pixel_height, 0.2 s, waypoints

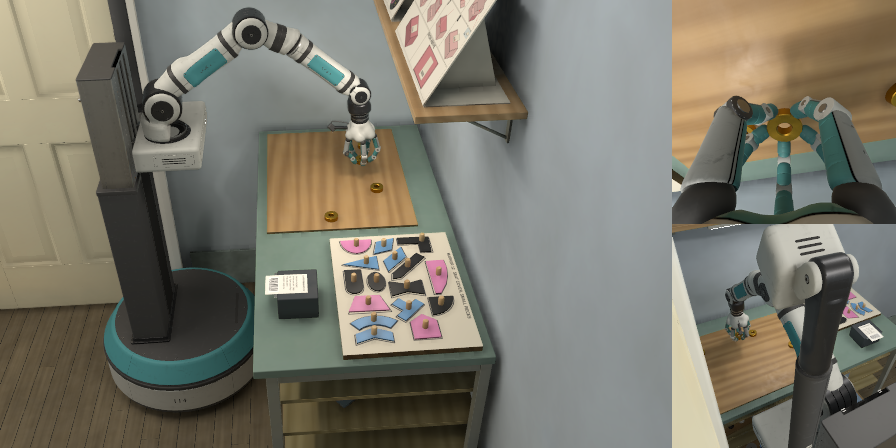R 77 1270 2063, 5 100 1, 89 -5 46, 37, tips 0 -25 146, 25 -8 147, 16 22 146, -16 22 146, -25 -8 147. Base. Camera 1353, 0 60 80, 100 1 0

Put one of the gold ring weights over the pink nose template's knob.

R360166084499500500485t500512494i481505491m490484490r511486491l518507491
